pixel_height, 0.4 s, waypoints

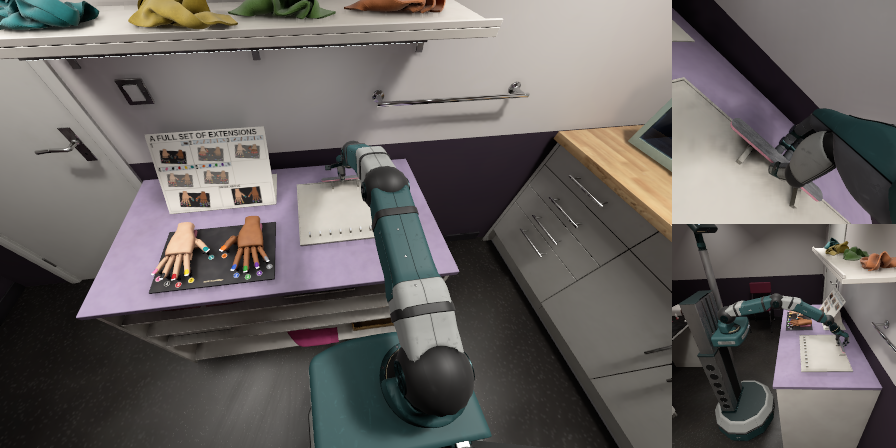R 24 730 832, 0 100 0, -14 0 99, 12, tips 15 33 124, 20 60 125, 3 60 125. Base. Head -8 52. Camera 781, 0 78 62, 100 0 0

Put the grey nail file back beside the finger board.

R344180032500501500488t503524490i500483493m501491496 B500500500 E499500
